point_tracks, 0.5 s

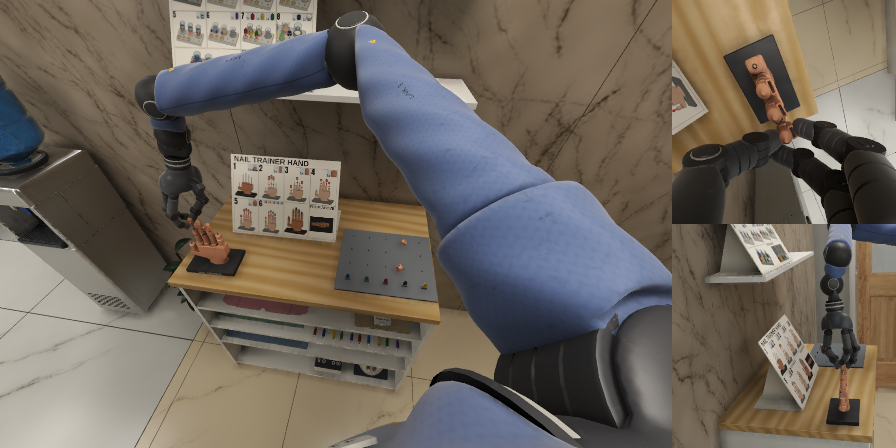R -451 -18 801, -20 77 61, -53 44 -73, 0, tips 0 -13 175, 15 18 178, -15 -3 173. Head -26 43. Camera 746, 0 -72 -69
0: (181.2, 183.2, 0.728)
1: (190.5, 215.7, 0.808)
2: (184.4, 218.5, 0.794)
3: (0.000, -0.013, 0.175)
4: (0.015, 0.018, 0.178)
5: (-0.015, -0.003, 0.173)
head: (-0.450, 0.756)

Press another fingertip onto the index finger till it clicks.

0: (182.0, 183.4, 0.728)
1: (191.3, 215.9, 0.808)
2: (185.1, 218.7, 0.793)
3: (0.000, 0.008, 0.164)
4: (0.015, -0.010, 0.165)
5: (-0.015, -0.010, 0.168)
head: (-0.448, 0.756)
